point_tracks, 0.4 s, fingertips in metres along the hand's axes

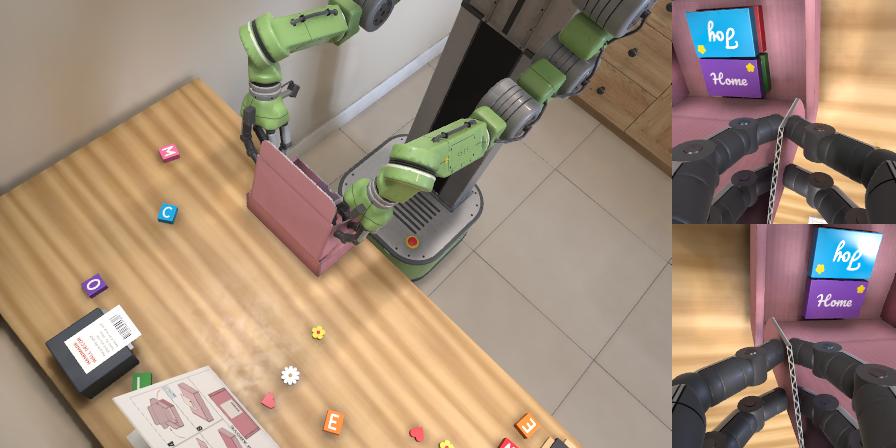R -145 -140 1134, -8 70 71, 79 48 -38, 0, tips 18 -5 145, 18 7 146, -18 9 147, -18 -4 146. L 14 4 1085, -43 37 82, 59 81 -6, 0, tips 18 6 145, 18 -6 146, -18 -7 146, -18 5 145. Base. Camera 1140, 13 -44 -89
0: (264.3, 105.0, 1.049)
1: (261.1, 152.7, 1.138)
2: (268.3, 156.9, 1.130)
3 thumb: (0.018, -0.005, 0.145)
4 index: (0.018, 0.007, 0.146)
5 middle: (-0.018, 0.009, 0.147)
6 ring: (-0.018, -0.004, 0.146)
10: (371.5, 200.4, 0.986)
11: (345.1, 229.4, 1.084)
12: (339.1, 221.2, 1.085)
13 thumb: (0.018, 0.006, 0.145)
14 index: (0.018, -0.006, 0.146)
15 middle: (-0.018, -0.007, 0.146)
16 ring: (-0.018, 0.005, 0.145)
base: (0.000, 0.000, 0.000)

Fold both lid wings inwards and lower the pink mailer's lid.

0: (282.0, 100.4, 1.089)
1: (269.7, 151.7, 1.159)
2: (276.5, 155.9, 1.150)
3 thumb: (0.019, 0.017, 0.132)
4 index: (0.018, -0.025, 0.124)
5 middle: (-0.018, -0.026, 0.124)
6 ring: (-0.018, 0.026, 0.126)
10: (384.7, 190.7, 1.025)
11: (349.7, 224.6, 1.106)
12: (343.4, 216.8, 1.106)
13 thumb: (0.018, -0.015, 0.132)
14 index: (0.018, 0.027, 0.125)
15 middle: (-0.018, 0.026, 0.124)
16 ring: (-0.018, -0.023, 0.126)
